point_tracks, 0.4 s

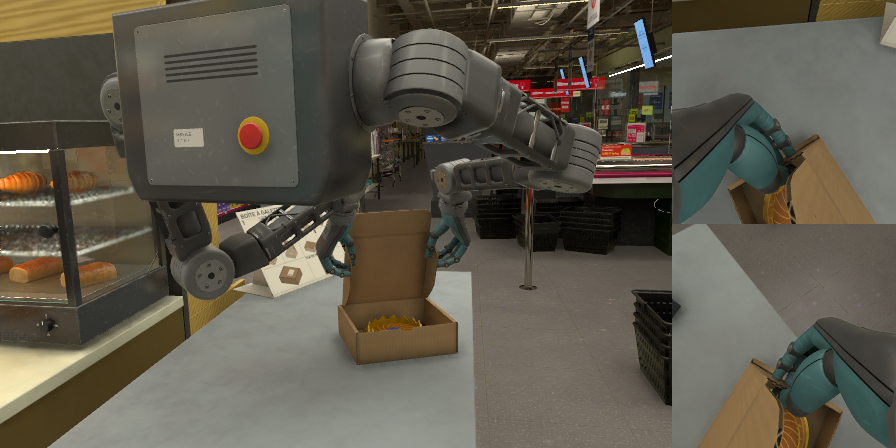R 238 79 1366, -57 75 32, 80 44 40, 7, tips 16 36 122, 23 57 125, 5 59 125, -12 56 121. L 27 97 1325, 51 70 51, 84 -54 -10, 7, tips 16 -34 123, 22 -55 125, 4 -58 125, -12 -54 122. Base. Camera 1344, -4 -98 -17
0: (463.9, 218.1, 1.327)
1: (428.2, 252.9, 1.361)
2: (436.4, 257.5, 1.372)
3: (0.016, 0.036, 0.122)
4: (0.023, 0.057, 0.125)
5: (0.005, 0.059, 0.125)
6: (-0.012, 0.056, 0.121)
10: (320.1, 229.0, 1.263)
11: (351.1, 260.9, 1.323)
12: (341.5, 266.9, 1.326)
13: (0.016, -0.034, 0.123)
14: (0.022, -0.055, 0.125)
15: (0.004, -0.058, 0.125)
16: (-0.012, -0.054, 0.122)
base: (0.000, 0.000, 0.000)

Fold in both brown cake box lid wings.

0: (464.0, 221.8, 1.314)
1: (426.6, 253.7, 1.358)
2: (432.7, 258.0, 1.363)
3: (0.018, 0.060, 0.113)
4: (0.020, 0.041, 0.118)
5: (0.005, 0.050, 0.121)
6: (-0.011, 0.050, 0.119)
10: (317.8, 232.6, 1.256)
11: (348.5, 261.0, 1.325)
12: (342.0, 266.4, 1.326)
13: (0.016, -0.061, 0.113)
14: (0.020, -0.040, 0.118)
15: (0.004, -0.047, 0.120)
16: (-0.011, -0.048, 0.119)
